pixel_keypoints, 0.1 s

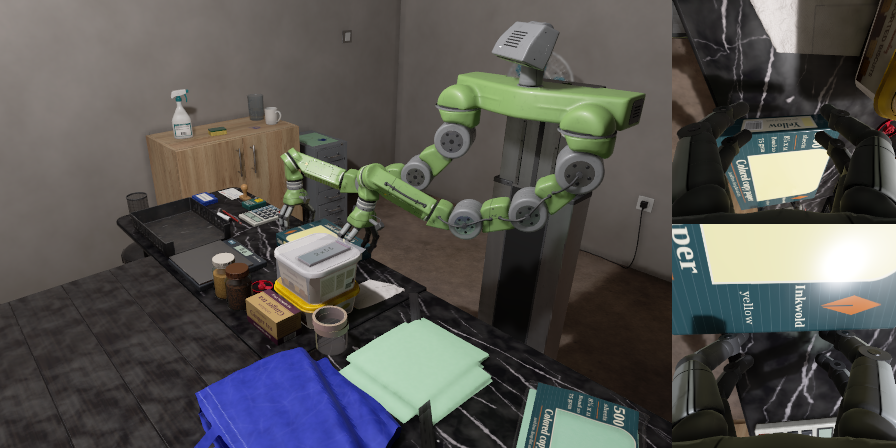R -144 8 1938, 5 94 33, -80 23 -55, 78, tips 18 -47 146, 18 47 146, -18 46 147, -18 -46 147. L 64 81 1660, -19 88 43, -79 12 -60, 79, tips 18 48 147, 18 -47 147, -18 -47 147, -18 47 147. Camera 867, -1 -91 -43

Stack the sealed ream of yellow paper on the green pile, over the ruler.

R459457502473498503449508499t501499501i500499501m500500500r500500500 L526487499506539498531532501t500500500i500500500m500500500r500500500
